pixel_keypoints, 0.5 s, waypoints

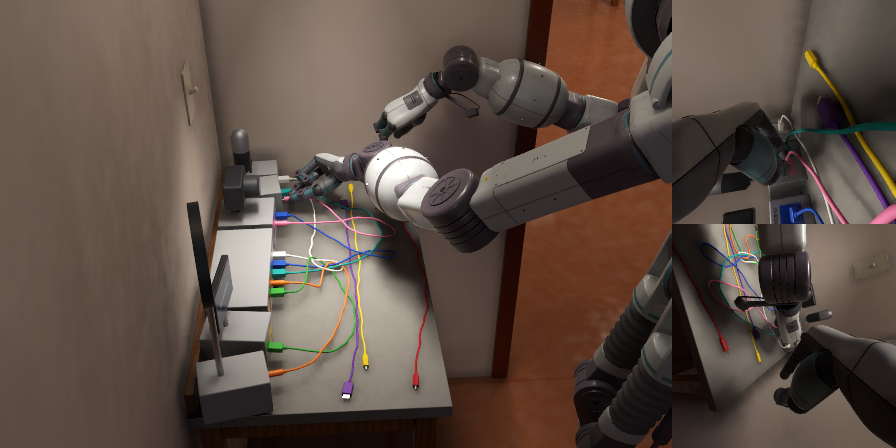R 138 -220 1958, -24 37 90, -89 30 -36, 7, tips 21 38 153, 24 78 155, 9 54 93. L -100 -74 1934, -81 56 18, 28 63 -73, 0, tips 17 -45 153, 24 -68 155, 9 -56 79. Base. Camera 1084, -4 -82 -57

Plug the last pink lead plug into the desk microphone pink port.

R570330500t500501500i499500500m500500500 L497413500459458500457451500t506478492i504524491m500500501 B500500500
